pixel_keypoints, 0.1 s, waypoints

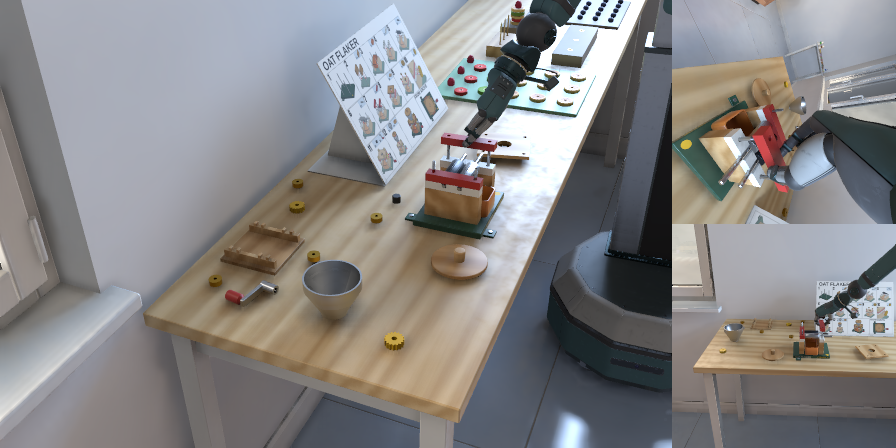R 267 -172 1530, -43 64 64, -40 50 -77, 8, tips 16 31 124, 16 63 126, 7 45 63. Base. Camera 849, -5 -84 -54

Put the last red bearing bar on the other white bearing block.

R666308503633372500630379505t501511497i502488497m500499501 B500500500
